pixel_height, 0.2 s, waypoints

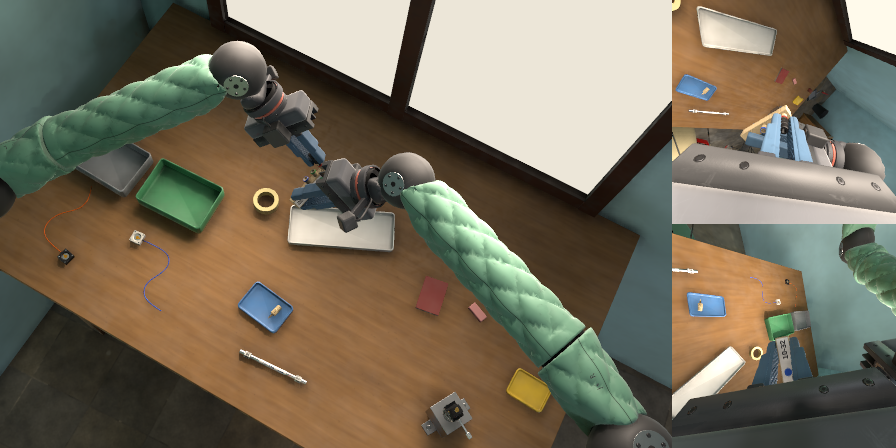R -9 1142 505, -77 62 12, -57 -77 29, 17. L 8 1103 567, 57 76 -30, 80 -59 2, 11. Camera 1471, 4 93 37, 100 -4 0

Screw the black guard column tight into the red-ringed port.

R303198328500500500483 L313156368533544482489
